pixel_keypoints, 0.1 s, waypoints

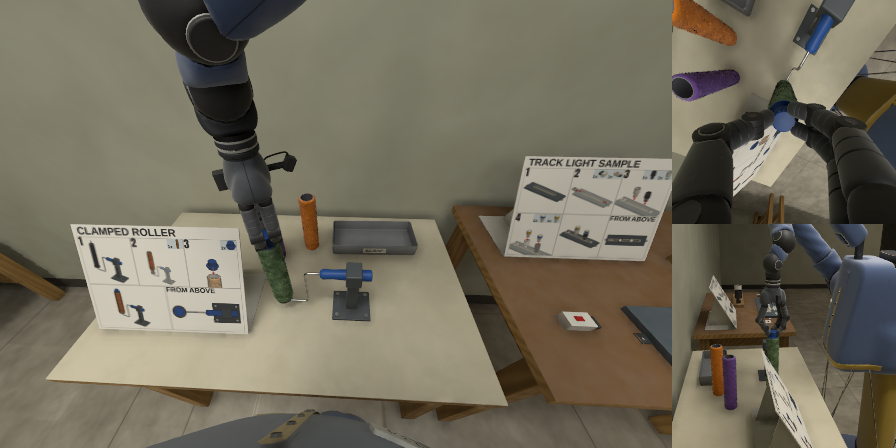R -147 17 468, 0 72 69, 39 64 -67, 18, tips 0 -24 175, 15 13 175, -15 20 176. Camera 1387, 0 -72 -69

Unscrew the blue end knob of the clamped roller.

R410438489424507479428517504t500526489i500489495m500483494
